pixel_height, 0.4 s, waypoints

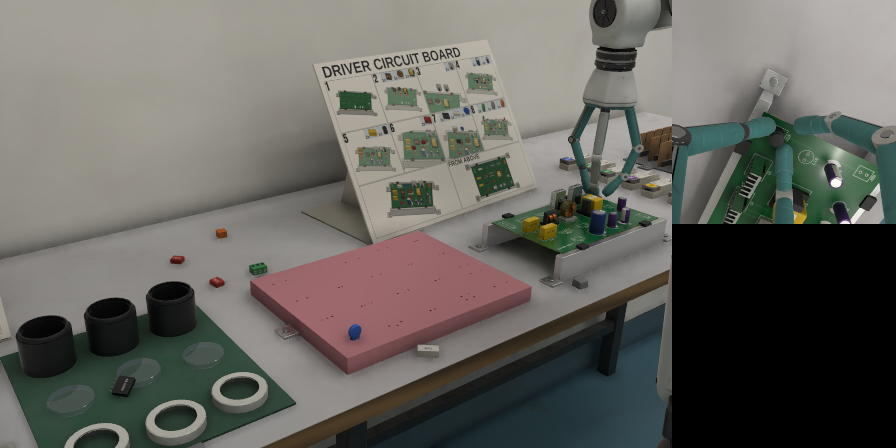R 437 405 1118, 0 100 0, 52 0 -85, 18, tips 0 -15 199, 14 8 199, -13 8 200. Base. Camera 457, 0 38 92, 100 0 0

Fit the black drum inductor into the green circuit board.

R595189051500500500482t500505500i495497499m506496498 B501500500
